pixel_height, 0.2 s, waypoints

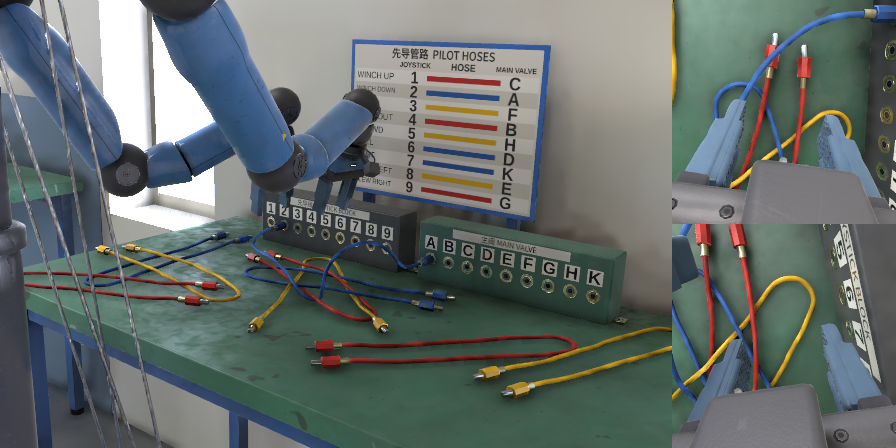R -3 353 1535, -25 94 23, 69 0 72, 60. L -128 352 1525, -12 94 32, 77 -12 63, 60. Base. Camera 495, 1 25 97, 100 -2 0

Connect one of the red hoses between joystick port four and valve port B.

R330204142 L269208131501501504500 B500500500
